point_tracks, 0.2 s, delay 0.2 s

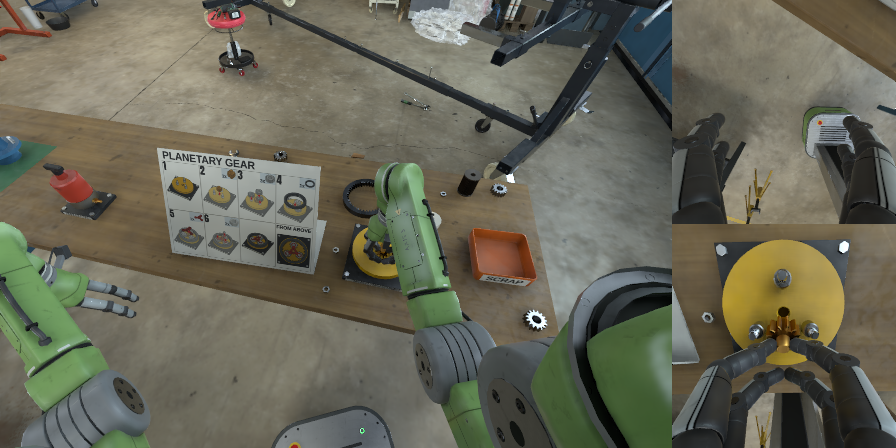R 119 77 768, 0 61 80, 97 18 -13, 12, tips 18 -14 146, 18 14 146, -18 7 144, -18 -7 144. L -515 190 638, 0 61 80, 97 -18 14, 126, tips 18 74 147, 18 -74 147, -18 -74 147, -18 74 147. Base. Head -13 53. Camera 751, 0 -60 -80
0: (388.4, 225.0, 0.672)
1: (375.5, 252.0, 0.770)
2: (387.9, 254.4, 0.765)
3: (0.018, -0.014, 0.146)
4: (0.018, 0.014, 0.146)
5: (-0.018, 0.007, 0.144)
6: (-0.018, -0.007, 0.144)
10: (50.4, 287.6, 0.543)
11: (129.6, 304.6, 0.648)
12: (55.0, 319.9, 0.628)
13: (0.018, 0.074, 0.147)
14: (0.018, -0.074, 0.147)
15: (-0.018, -0.074, 0.147)
16: (-0.018, 0.074, 0.147)
base: (0.000, 0.000, 0.000)
head: (-0.230, 0.920)

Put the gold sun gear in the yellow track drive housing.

0: (389.3, 221.5, 0.679)
1: (378.7, 249.0, 0.776)
2: (386.4, 250.5, 0.773)
3: (0.018, -0.009, 0.145)
4: (0.018, 0.006, 0.143)
5: (-0.018, 0.006, 0.144)
6: (-0.018, -0.006, 0.144)
10: (50.4, 287.7, 0.543)
11: (129.6, 304.7, 0.648)
12: (55.0, 319.9, 0.628)
